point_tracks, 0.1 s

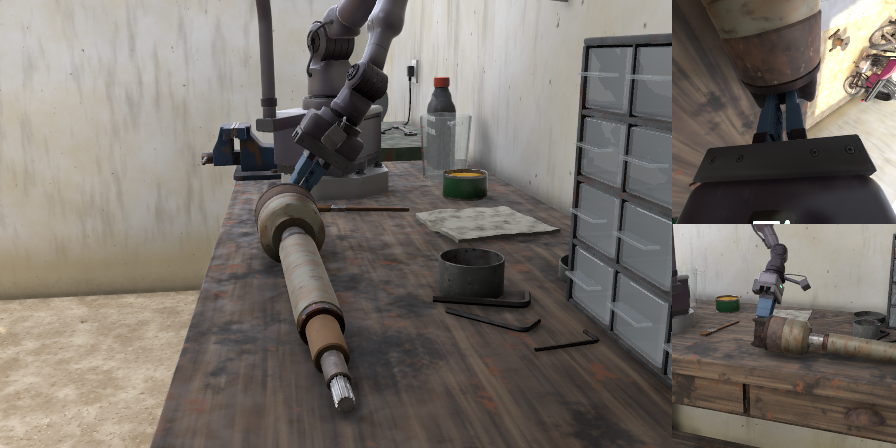R -53 -65 1026, -55 81 19, -82 -48 -30, 9. Camera 1169, -2 -97 -25
0: (343.3, 115.7, 1.003)
1: (308.4, 185.7, 1.030)
2: (292.9, 176.3, 1.022)

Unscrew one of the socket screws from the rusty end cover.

0: (365.9, 140.2, 1.021)
1: (305.4, 188.9, 1.033)
2: (298.3, 178.8, 1.025)
